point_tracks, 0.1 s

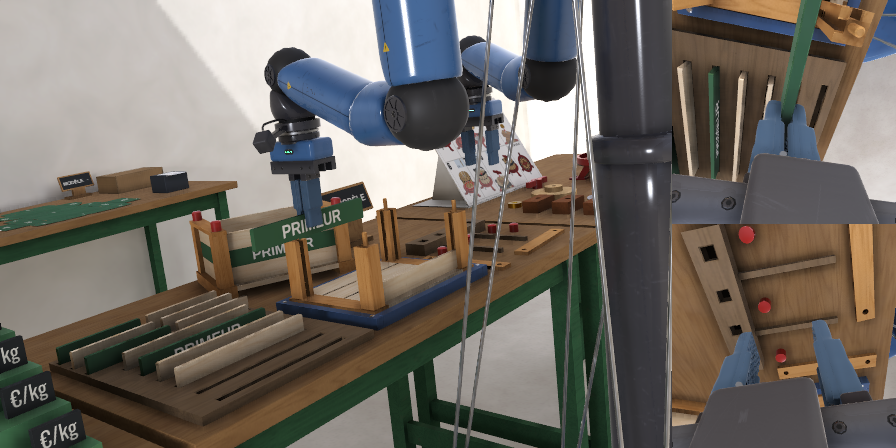R 314 -139 1627, 13 97 19, 73 4 -68, 46. L -41 -9 1176, 12 98 19, 73 4 -69, 7. Base. Camera 383, -13 -97 -19
0: (475.9, 102.2, 1.604)
1: (467.8, 158.5, 1.649)
2: (494.4, 157.9, 1.605)
10: (298.8, 140.4, 1.154)
11: (314.9, 217.5, 1.167)
12: (302.8, 216.9, 1.185)
base: (0.000, 0.000, 0.000)

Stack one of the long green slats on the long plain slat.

0: (475.8, 102.2, 1.604)
1: (467.8, 158.5, 1.649)
2: (494.3, 157.9, 1.605)
10: (327.6, 136.0, 1.184)
11: (342.0, 211.0, 1.200)
12: (332.9, 210.7, 1.213)
